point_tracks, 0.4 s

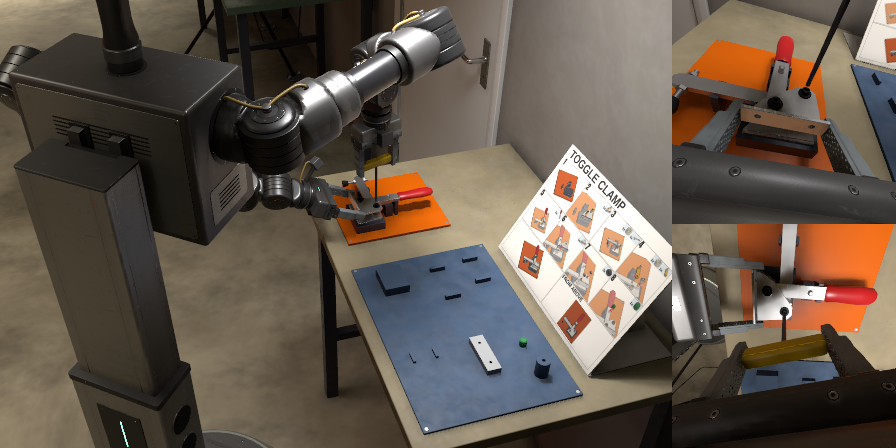R 95 -138 1859, 3 78 62, 84 -35 41, 79. L 45 -48 1940, 89 15 43, 27 59 -76, 85. Camera 2086, -2 -79 -62
0: (375.6, 120.5, 1.784)
1: (357.8, 171.3, 1.839)
2: (392.4, 157.7, 1.879)
10: (309.3, 195.4, 1.888)
11: (359.6, 216.0, 1.900)
12: (347.4, 191.5, 1.979)

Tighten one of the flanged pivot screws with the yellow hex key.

0: (376.0, 120.3, 1.784)
1: (373.5, 174.0, 1.828)
2: (377.3, 155.0, 1.889)
10: (309.1, 195.3, 1.888)
11: (359.2, 215.3, 1.902)
12: (347.4, 191.9, 1.978)
